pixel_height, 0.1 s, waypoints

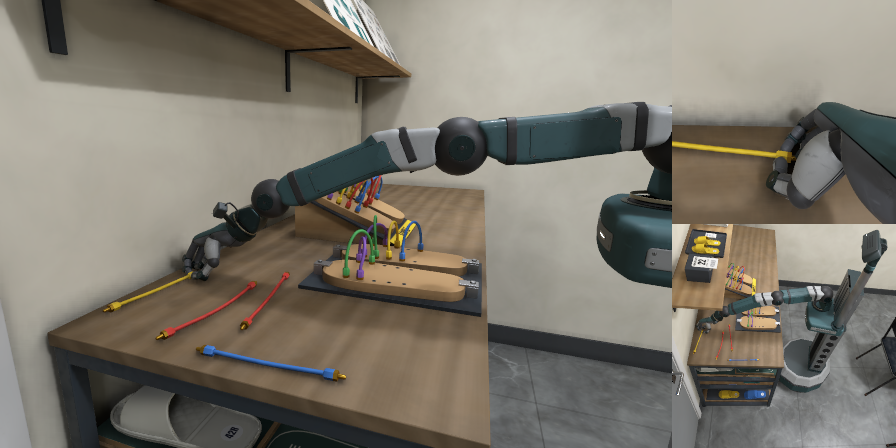R -290 311 756, -38 85 -37, -70 0 72, 2, tips 18 34 106, 19 58 107, 6 44 67. Base. Camera 307, 0 25 97, 100 -1 0

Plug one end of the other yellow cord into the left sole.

R190278000500499499498t500504498i500496498m500500497 B500500500
